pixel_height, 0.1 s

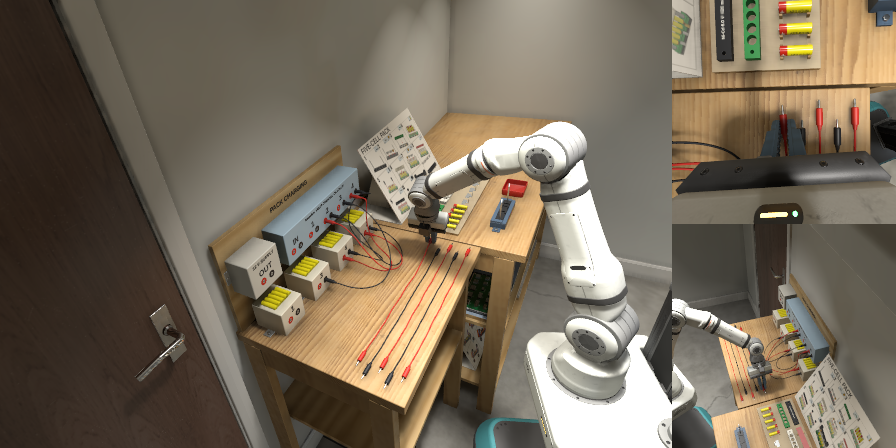R 207 783 1051, 15 94 31, 89 1 -46, 10. Base. Camera 821, -7 55 83, 99 12 0

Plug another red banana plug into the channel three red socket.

R427231070500484500491 B500500500
